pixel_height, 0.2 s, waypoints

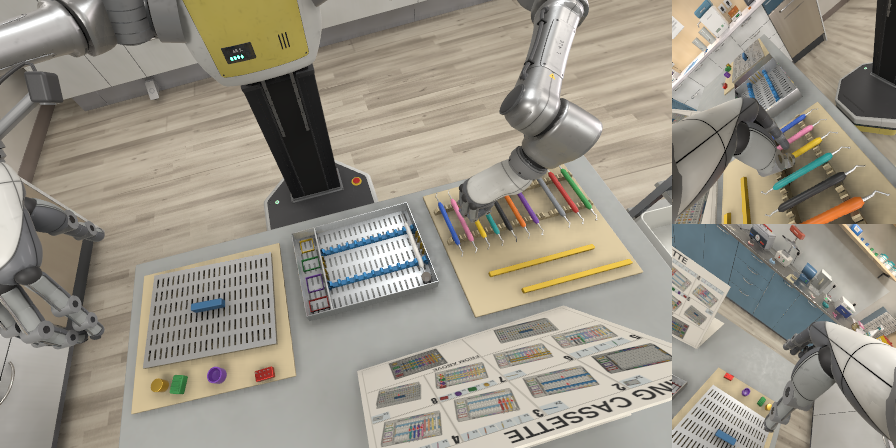R -328 327 135, 0 100 0, 21 0 -98, 104, tips 9 -10 133, 25 112 135, 7 113 135, -11 113 131. L 207 665 385, 8 100 2, 97 -9 22, 2, tips 16 -37 134, 17 -63 135, 7 -47 80, -11 -43 71. Base. Camera 721, -13 87 48, 99 15 0

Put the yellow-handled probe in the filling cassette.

R091276395500500500500 L475208054500500500501t500500500i500499501m500500500r500500499 B500500500
